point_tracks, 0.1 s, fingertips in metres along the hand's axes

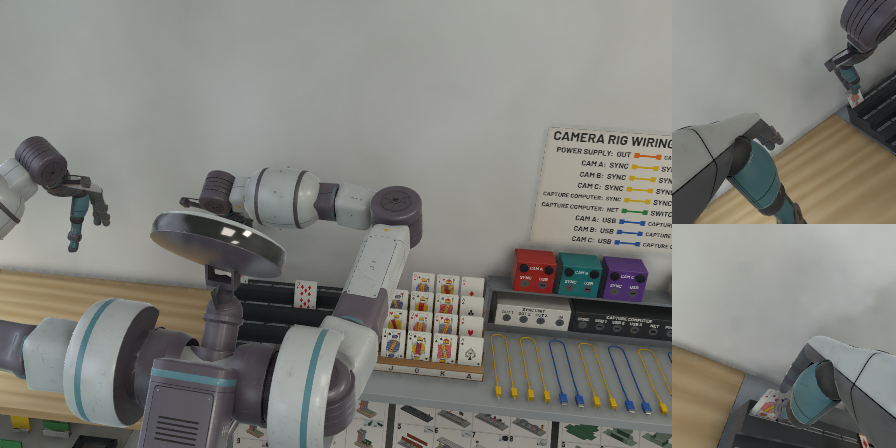R -259 83 1978, 2 92 38, 34 -37 86, 4, tips 21 41 153, 24 75 155, 9 54 92. L -593 19 1772, -4 90 44, -20 42 -89, 119, tips 21 14 152, 30 -130 154, 6 -130 154. Camera 1117, 4 -90 -44
0: (234.9, 212.4, 1.932)
1: (236.0, 255.9, 1.968)
2: (240.1, 252.3, 1.988)
3 thumb: (0.021, 0.041, 0.153)
4 index: (0.024, 0.075, 0.155)
5 middle: (0.009, 0.054, 0.092)
10: (81.9, 184.6, 1.720)
11: (72.7, 243.7, 1.711)
12: (101.4, 218.8, 1.834)
13 thumb: (0.021, 0.014, 0.152)
14 index: (0.030, -0.130, 0.154)
15 middle: (0.006, -0.130, 0.154)

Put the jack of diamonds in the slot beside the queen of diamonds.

0: (234.9, 212.4, 1.932)
1: (236.1, 255.8, 1.969)
2: (239.9, 252.4, 1.988)
4 index: (0.024, 0.073, 0.155)
10: (82.0, 184.6, 1.720)
11: (72.7, 243.7, 1.710)
12: (101.4, 218.8, 1.834)
